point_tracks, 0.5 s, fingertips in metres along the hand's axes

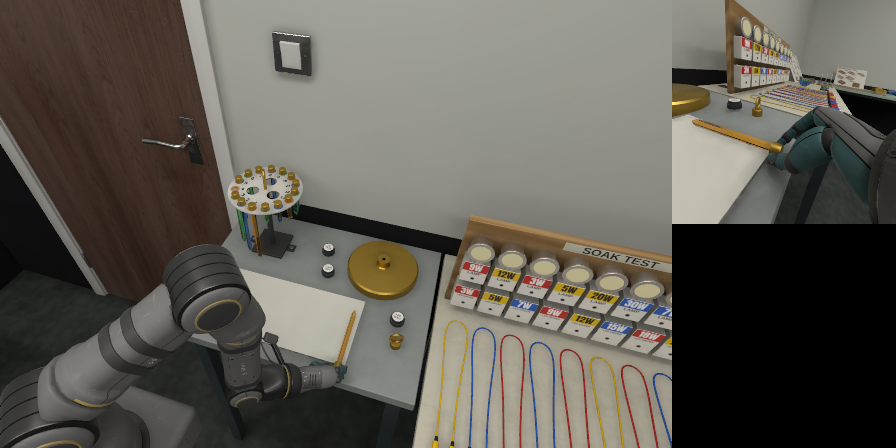R 2 304 881, 36 15 92, 93 1 -37, 3, tips 14 27 105, 13 51 105, 5 34 54. Base. Camera 847, 1 -72 -69
0: (312.9, 377.5, 0.771)
1: (330.9, 365.7, 0.885)
2: (341.2, 367.2, 0.877)
3 thumb: (0.014, 0.027, 0.105)
4 index: (0.013, 0.051, 0.105)
5 middle: (0.005, 0.034, 0.054)
base: (0.000, 0.000, 0.000)

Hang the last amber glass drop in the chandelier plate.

0: (322.5, 350.5, 0.742)
1: (337.1, 343.2, 0.857)
2: (346.4, 344.0, 0.851)
3 thumb: (0.014, 0.040, 0.100)
4 index: (0.015, 0.037, 0.100)
